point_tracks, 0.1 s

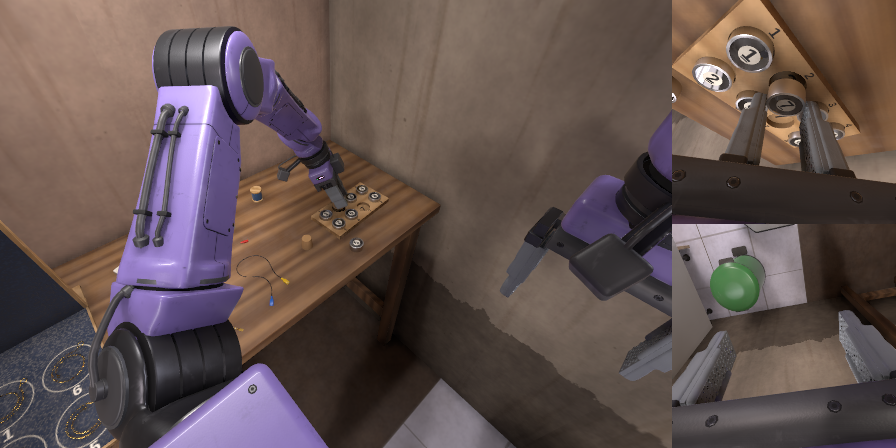R 211 83 287, 0 71 71, -67 -53 52, 94. L 12 -66 803, 42 64 64, 0 -71 71, 32. Camera 1386, 0 -71 -71
0: (669.2, 220.3, 0.202)
1: (644.9, 363.7, 0.257)
2: (509.4, 276.6, 0.317)
10: (317.7, 159.9, 0.725)
11: (339.5, 190.0, 0.821)
12: (339.7, 203.5, 0.784)

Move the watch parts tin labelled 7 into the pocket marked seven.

0: (670.2, 220.7, 0.202)
1: (645.5, 364.3, 0.257)
2: (509.7, 276.9, 0.317)
10: (325.4, 153.7, 0.715)
11: (346.5, 185.3, 0.809)
12: (347.1, 198.1, 0.775)
